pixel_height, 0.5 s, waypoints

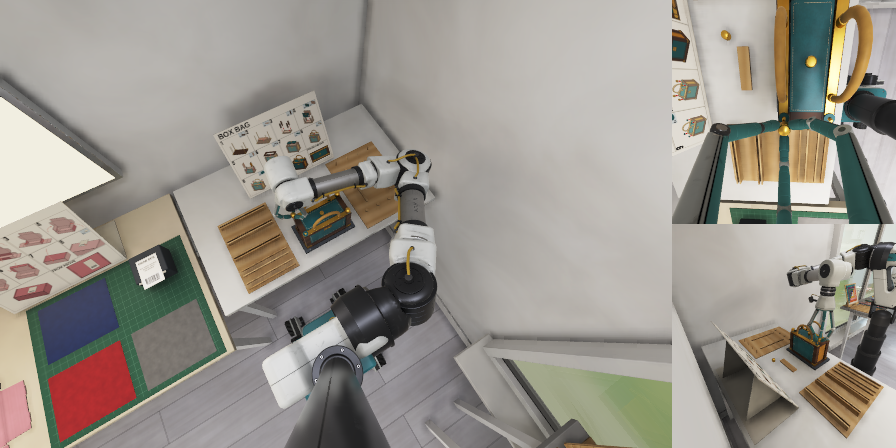R -157 949 403, -4 100 3, 0 3 -100, 14, tips 0 -14 198, 12 7 199, -11 7 199. Base. Camera 1117, 0 93 36, 100 0 0

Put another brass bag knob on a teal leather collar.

R293213162500500498486t500508498i486493494m511493495 B500500500
